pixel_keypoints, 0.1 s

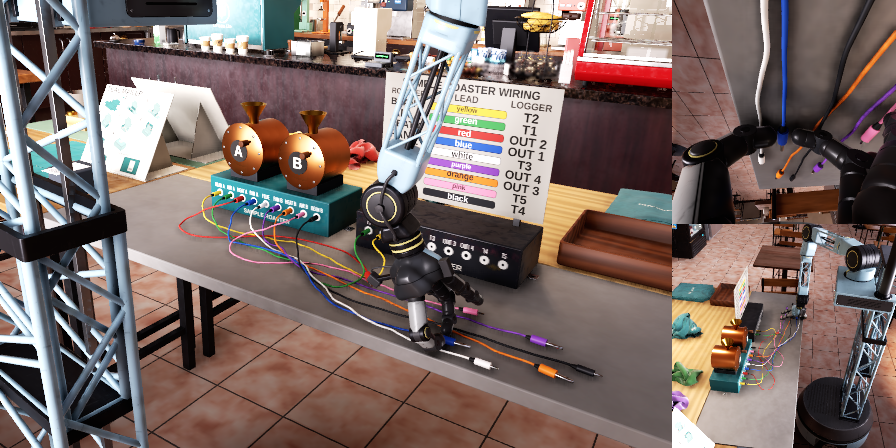R 196 208 1078, 37 90 20, 50 -38 78, 17, tips 0 -21 158, 30 124 157, 0 19 160, -30 122 159. Base. Camera 586, 3 -93 -36

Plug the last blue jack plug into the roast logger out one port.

R583582500603676502608662498t500501500i500500501m500498500r500503497 B500500500
